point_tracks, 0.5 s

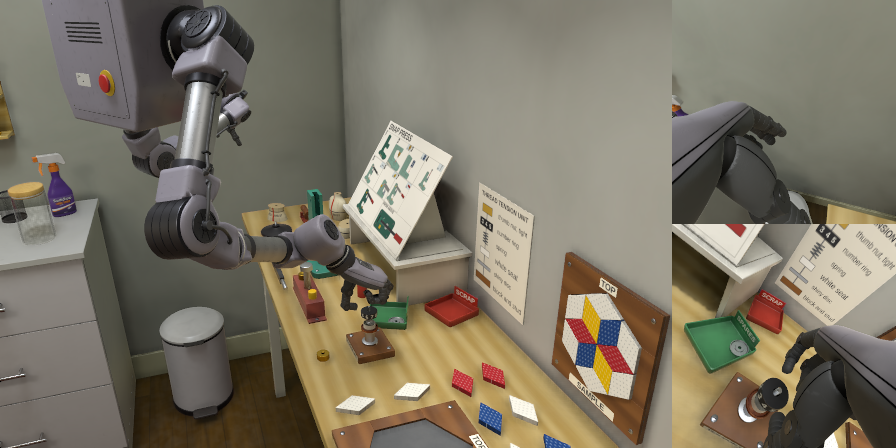R 69 184 1253, 4 92 40, 96 -14 23, 28, tips 15 17 108, 24 76 110, 5 44 74, -11 40 66, -27 38 60. L -363 -281 1897, 24 71 66, 78 26 -56, 96, tips 15 12 123, 26 -105 124, 5 -106 125, -16 -106 122, -40 -102 103. Camera 779, -4 -92 -40
0: (365.6, 258.0, 1.205)
1: (356.2, 308.9, 1.247)
2: (377.0, 305.0, 1.258)
3: (0.015, 0.017, 0.108)
4: (0.024, 0.076, 0.110)
5: (0.005, 0.044, 0.074)
6: (-0.011, 0.040, 0.066)
7: (-0.027, 0.038, 0.060)
10: (211.7, 107.9, 1.818)
11: (237.5, 141.6, 1.865)
12: (214.0, 135.2, 1.930)
13: (0.015, 0.012, 0.123)
14: (0.026, -0.105, 0.124)
15: (0.005, -0.106, 0.125)
16: (-0.016, -0.106, 0.122)
17: (-0.040, -0.102, 0.103)

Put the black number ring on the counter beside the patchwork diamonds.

0: (368.3, 266.0, 1.215)
1: (359.0, 316.3, 1.257)
2: (379.7, 312.2, 1.269)
4: (0.024, 0.077, 0.110)
6: (-0.012, 0.040, 0.065)
10: (211.5, 107.8, 1.818)
11: (237.4, 141.5, 1.865)
12: (213.8, 135.2, 1.930)
